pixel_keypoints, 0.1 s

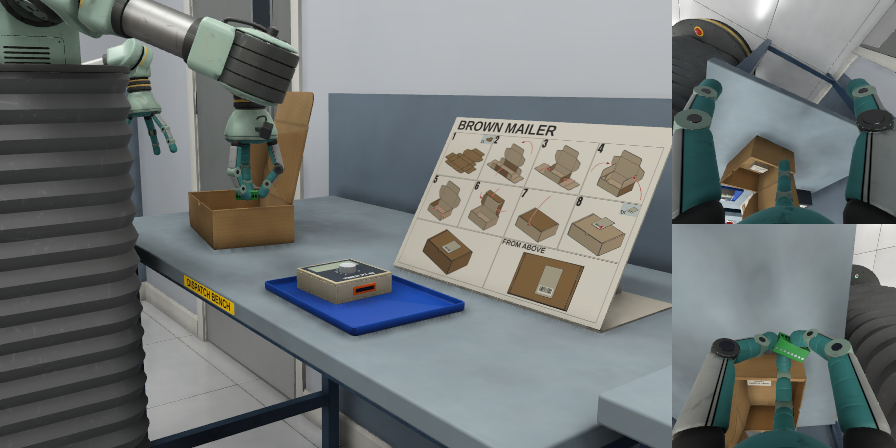R -153 -61 1264, 1 98 20, -99 -1 10, 18, tips 0 -17 146, 15 8 147, -15 8 146. L -481 -188 1770, 12 99 12, -1 -12 99, 142, tips 0 82 147, 71 -41 147, -72 -41 146. Base. Camera 1125, 0 -98 -20

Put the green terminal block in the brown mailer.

R387348544396441545383442541t500508496i484494492m516495492 L306320500321389500305391500t500500500i500500500m500500500 B500500500
